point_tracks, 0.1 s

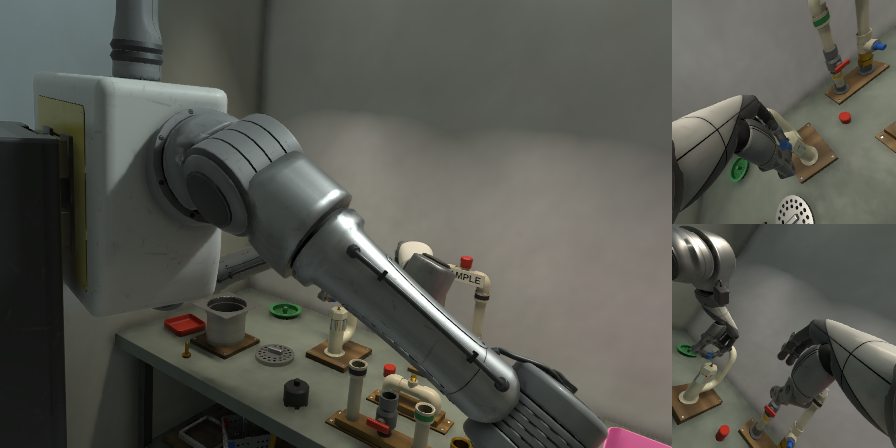R 134 116 1041, -3 57 82, 12 -82 57, 44, tips 14 21 134, 25 81 135, 7 81 135, -11 44 72. L -8 180 1225, -9 97 23, -64 12 -76, 3, tips 17 -37 122, 19 -64 124, 7 -49 68, -11 -46 60. Base. Camera 633, 9 -97 -23
0: (409.5, 248.8, 0.942)
1: (400.0, 293.6, 1.023)
2: (401.5, 266.2, 1.059)
3: (0.014, 0.021, 0.134)
4: (0.025, 0.081, 0.135)
5: (0.007, 0.081, 0.135)
6: (-0.011, 0.044, 0.072)
10: (336.2, 250.0, 1.197)
11: (328.7, 299.0, 1.216)
12: (334.8, 296.7, 1.234)
13: (0.017, -0.037, 0.122)
14: (0.019, -0.064, 0.124)
15: (0.007, -0.049, 0.068)
16: (-0.011, -0.046, 0.060)
base: (0.000, 0.000, 0.000)

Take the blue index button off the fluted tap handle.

0: (409.4, 248.7, 0.941)
1: (400.0, 293.6, 1.022)
2: (401.5, 266.2, 1.058)
3: (0.013, 0.021, 0.134)
4: (0.025, 0.080, 0.135)
6: (-0.011, 0.043, 0.071)
10: (328.9, 261.3, 1.167)
11: (321.5, 311.1, 1.187)
12: (327.0, 309.0, 1.202)
13: (0.018, -0.051, 0.117)
14: (0.022, -0.049, 0.116)
15: (0.007, -0.048, 0.068)
16: (-0.011, -0.045, 0.061)
